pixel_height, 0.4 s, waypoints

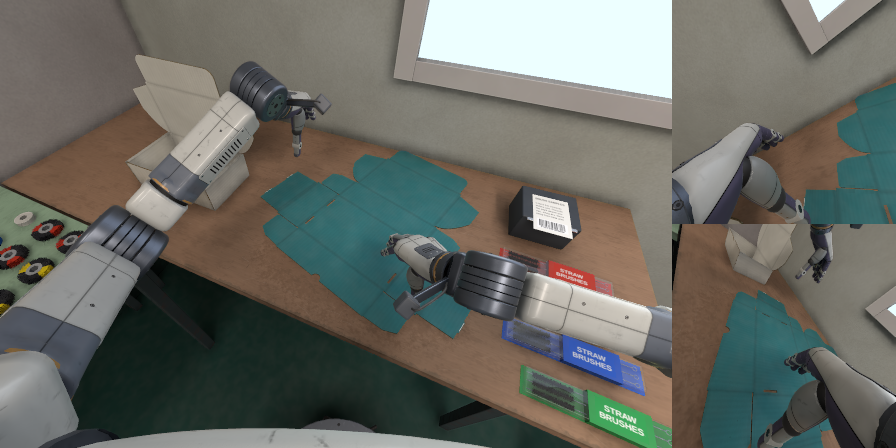R 128 502 283, -5 99 12, -37 -13 92, 96, tips 15 -12 123, 21 106 124, 4 106 125, -13 107 122, -28 104 102. L -77 393 609, 6 97 22, -23 23 -95, 96, tips 15 12 123, 21 -106 124, 4 -106 125, -13 -107 122, -28 -104 102. Base. Head 3 50. Camera 564, 0 77 64, 100 0 0

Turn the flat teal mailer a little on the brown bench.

R401281054t500500500i500500500r500500500l500500500 L322147081506504498500 B500500500 E501500
